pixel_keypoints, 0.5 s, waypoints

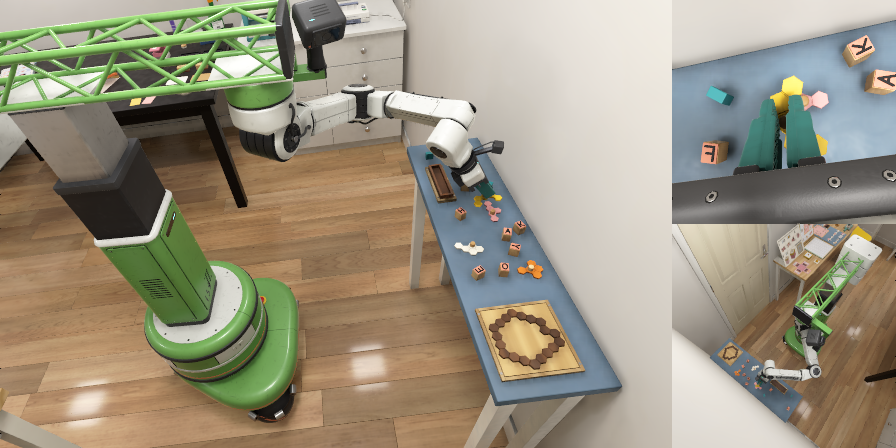R 411 -92 1071, 66 48 57, 6 73 -68, 11. Base. Camera 834, -10 -68 -73

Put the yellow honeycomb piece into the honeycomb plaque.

R649485368673531353673541360 B500500500
